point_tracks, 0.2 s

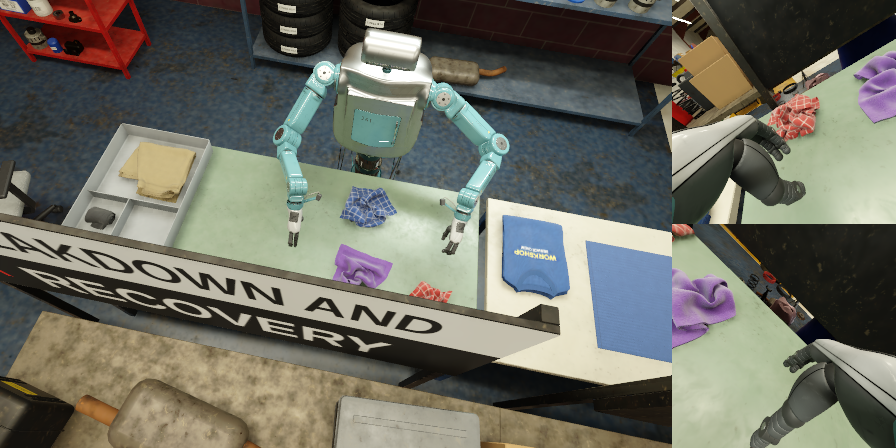R -160 33 1621, -4 39 92, -20 90 -39, 96, tips 15 -9 124, 21 103 125, 4 103 125. L 451 84 1638, -24 50 83, 2 -85 52, 44, tips 15 -18 124, 21 -76 125, 4 -76 126. Base. Camera 1585, 5 -46 -89
0: (294.4, 219.5, 1.510)
1: (299.3, 218.3, 1.643)
2: (292.7, 244.0, 1.598)
3: (0.015, -0.009, 0.124)
4: (0.021, 0.103, 0.125)
5: (0.004, 0.103, 0.125)
10: (458.0, 229.2, 1.538)
11: (442.7, 236.6, 1.654)
12: (444.5, 250.1, 1.621)
13: (0.015, -0.018, 0.124)
14: (0.021, -0.076, 0.125)
15: (0.004, -0.076, 0.126)
base: (0.000, 0.000, 0.000)

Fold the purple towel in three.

0: (294.3, 219.5, 1.510)
1: (299.3, 218.3, 1.643)
2: (292.7, 244.0, 1.598)
5: (0.004, 0.103, 0.126)
10: (441.2, 233.3, 1.530)
11: (428.6, 240.1, 1.648)
12: (428.5, 253.6, 1.615)
13: (0.015, -0.017, 0.124)
14: (0.021, -0.075, 0.125)
15: (0.004, -0.076, 0.125)
